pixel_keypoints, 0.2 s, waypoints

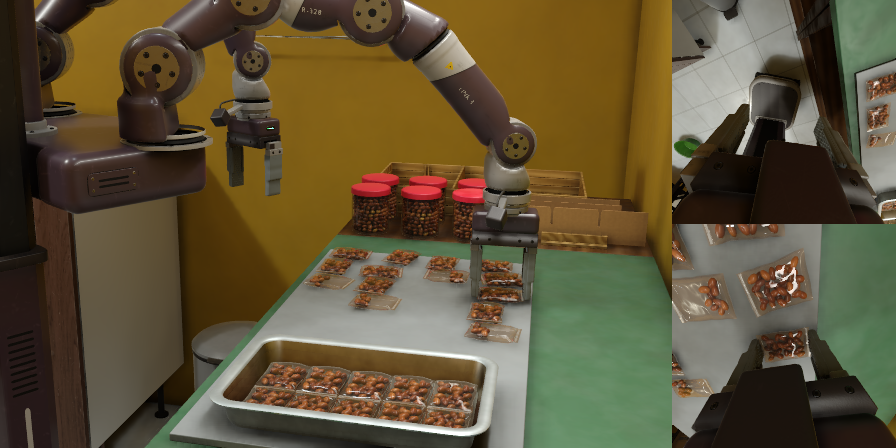R 248 97 1270, -1 97 26, 99 5 -15, 65. L -150 -73 1540, -1 97 26, 70 19 -68, 94. Base. Camera 1248, 1 -97 -26

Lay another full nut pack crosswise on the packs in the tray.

R668461495638574495688579496 L417341500438446500399432500 B500500500
